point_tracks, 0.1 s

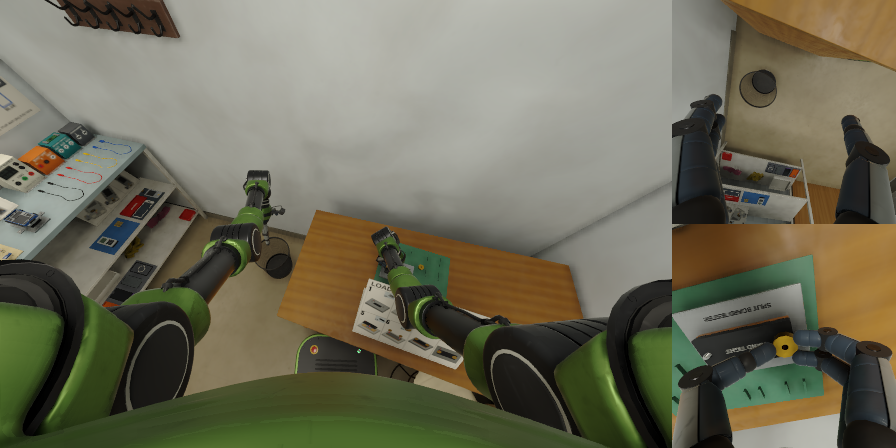R 247 197 1056, 0 50 86, -89 -39 22, 16, tips 0 -16 129, 12 17 130, -12 15 130. L -287 13 993, 0 52 86, -3 85 -52, 126, tips 0 75 145, 12 -74 147, -12 -74 147. Base. Camera 1049, 0 -52 -86
0: (393.7, 255.3, 0.953)
1: (391.4, 266.7, 1.052)
2: (384.2, 263.4, 1.060)
3: (0.000, -0.016, 0.129)
4: (0.012, 0.017, 0.130)
5: (-0.012, 0.015, 0.130)
10: (262.3, 210.5, 0.891)
11: (266.7, 240.7, 0.956)
12: (272.7, 212.1, 1.031)
13: (0.000, 0.075, 0.145)
14: (0.012, -0.074, 0.147)
15: (-0.012, -0.074, 0.147)
base: (0.000, 0.000, 0.000)

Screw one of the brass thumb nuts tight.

0: (393.4, 255.4, 0.953)
1: (388.7, 267.1, 1.052)
2: (386.3, 263.4, 1.061)
3: (0.000, -0.007, 0.123)
4: (0.012, 0.008, 0.126)
5: (-0.012, 0.007, 0.125)
10: (262.3, 210.5, 0.891)
11: (266.7, 240.8, 0.956)
12: (272.7, 212.2, 1.032)
base: (0.000, 0.000, 0.001)
